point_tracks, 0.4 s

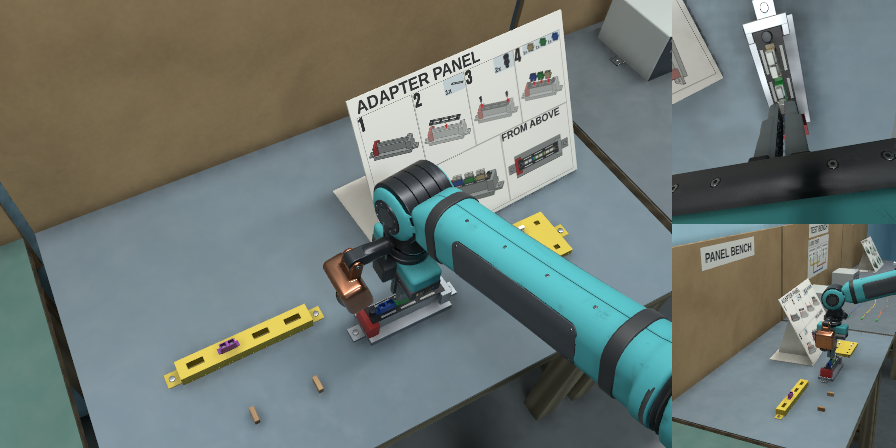R 98 100 1007, 0 57 82, 45 73 -51, 5. Camera 965, 0 -57 -82
0: (406.3, 245.5, 0.908)
1: (395.3, 282.3, 1.013)
2: (403.4, 295.0, 1.000)

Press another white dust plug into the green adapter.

0: (406.4, 247.5, 0.912)
1: (396.2, 285.1, 1.016)
2: (402.8, 295.4, 1.005)
